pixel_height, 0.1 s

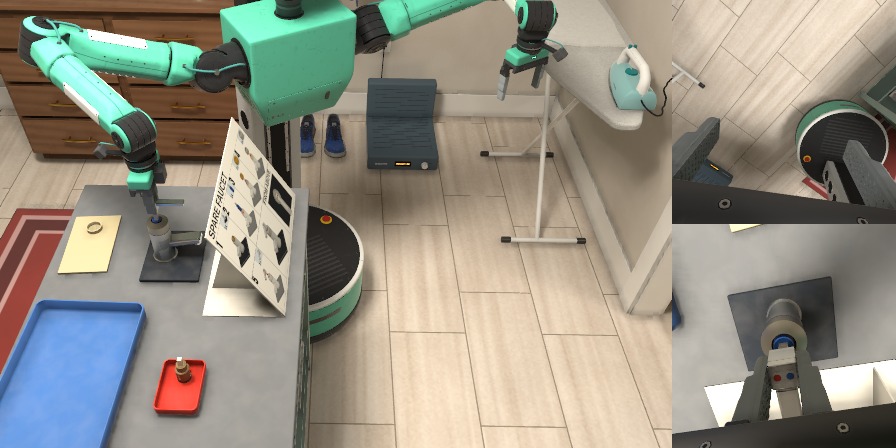R -416 1002 1074, -1 100 0, 0 0 100, 22. L 499 921 1451, 0 100 0, -87 0 -50, 110. Base. Camera 1187, 1 70 71, 100 -1 0

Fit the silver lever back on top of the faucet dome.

R152205181500500500478 L518088266 B500500500
